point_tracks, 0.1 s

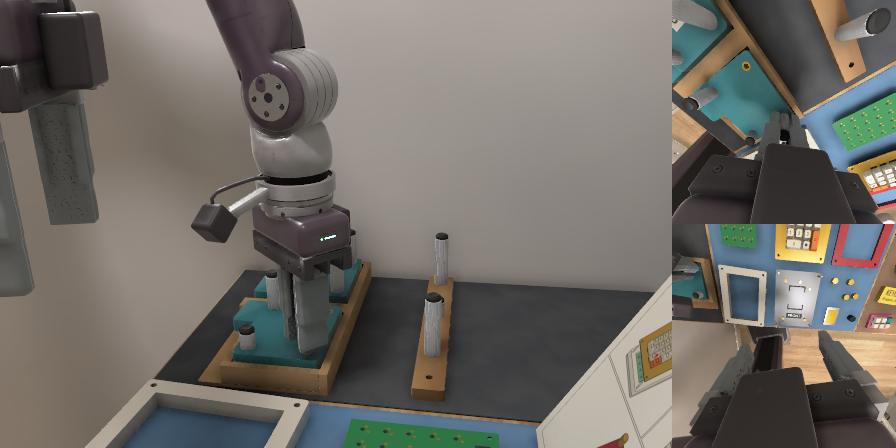R -163 5 348, 3 94 34, 5 33 -94, 94. L -29 100 598, 4 94 34, 55 26 -79, 15. Camera 1203, -3 -94 -34
0: (-7.7, 1.0, 0.307)
1: (73.7, 200.7, 0.401)
2: (-8.7, 274.4, 0.294)
10: (296.9, 208.3, 0.558)
11: (314.3, 335.9, 0.584)
12: (295.4, 321.5, 0.612)

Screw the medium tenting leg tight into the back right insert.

0: (-8.2, 1.0, 0.307)
1: (73.5, 200.8, 0.401)
2: (-9.0, 274.3, 0.294)
10: (296.4, 208.2, 0.558)
11: (304.9, 333.7, 0.589)
12: (303.8, 323.4, 0.607)
